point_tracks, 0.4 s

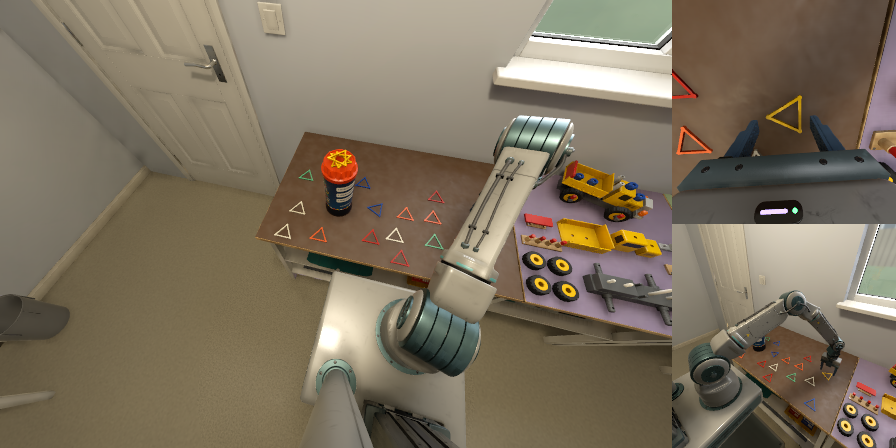R 584 -46 887, 0 49 87, 98 19 -11, 73. Base. Camera 1538, 0 -49 -87
0: (502.3, 193.0, 0.783)
1: (470.3, 209.2, 0.892)
2: (494.9, 213.5, 0.883)
base: (0.000, 0.000, 0.000)

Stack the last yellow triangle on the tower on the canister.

0: (502.2, 193.2, 0.784)
1: (470.3, 209.3, 0.894)
2: (494.9, 213.6, 0.884)
